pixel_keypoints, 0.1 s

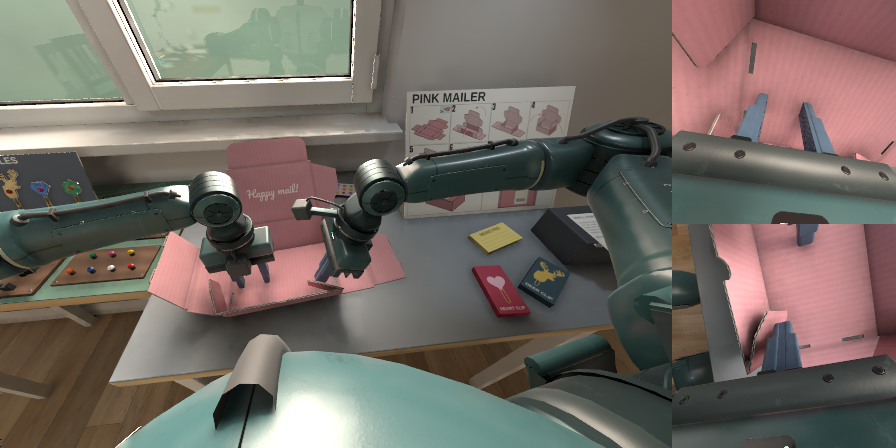R -27 97 444, -41 71 58, -22 -69 69, 0. L -168 111 479, 0 70 72, 97 -17 17, 39. Base. Head -15 45. Camera 431, 0 -71 -70

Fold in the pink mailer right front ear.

R521506510493578507490565507 L399533528433582523400592521 B500500500
